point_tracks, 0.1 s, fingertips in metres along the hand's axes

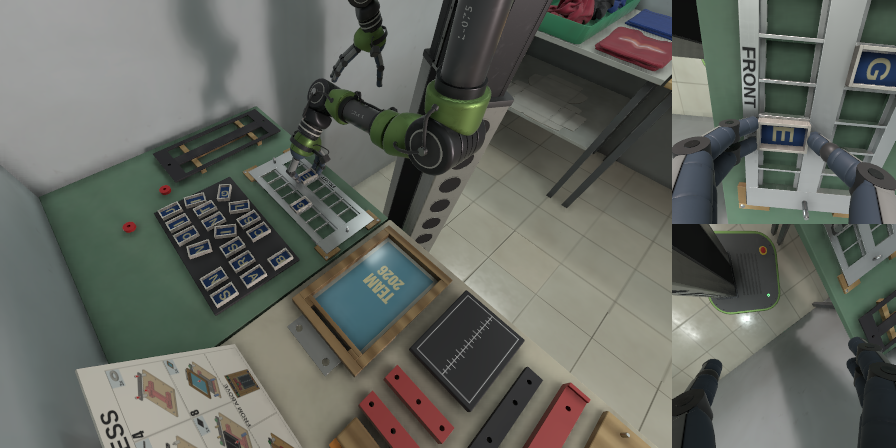R 65 -439 933, -25 60 76, -95 1 -32, 126, tips 0 -75 146, 12 74 147, -12 74 147. L -86 -149 916, -5 54 84, -76 53 -38, 49, tips 0 32 145, 12 -34 147, -12 -33 147. Base. Camera 1534, 4 -59 -81
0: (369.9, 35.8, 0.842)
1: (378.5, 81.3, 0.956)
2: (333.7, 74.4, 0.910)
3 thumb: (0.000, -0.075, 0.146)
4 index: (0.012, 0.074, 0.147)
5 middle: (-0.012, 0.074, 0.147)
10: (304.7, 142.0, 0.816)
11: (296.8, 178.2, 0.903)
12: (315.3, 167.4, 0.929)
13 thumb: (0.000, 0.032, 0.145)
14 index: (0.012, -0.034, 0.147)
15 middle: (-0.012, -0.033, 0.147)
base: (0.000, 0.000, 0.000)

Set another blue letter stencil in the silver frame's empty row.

0: (369.7, 35.8, 0.842)
1: (378.4, 81.3, 0.956)
2: (333.5, 74.5, 0.910)
10: (304.5, 140.5, 0.822)
11: (298.9, 176.8, 0.908)
12: (313.4, 168.7, 0.930)
13 thumb: (0.000, 0.020, 0.143)
14 index: (0.012, -0.023, 0.145)
15 middle: (-0.012, -0.023, 0.145)
